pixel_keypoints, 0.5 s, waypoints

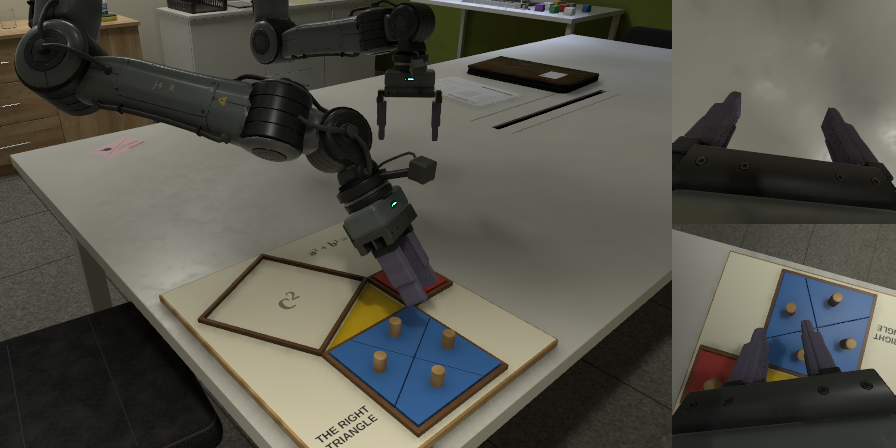R 105 78 706, 50 86 10, -41 34 -84, 40. L 144 -181 1117, 1 95 33, -99 -4 15, 94. Base. Camera 497, 1 -88 -48

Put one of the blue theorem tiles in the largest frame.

R559492494619605464593636477 L573271500 B500500500
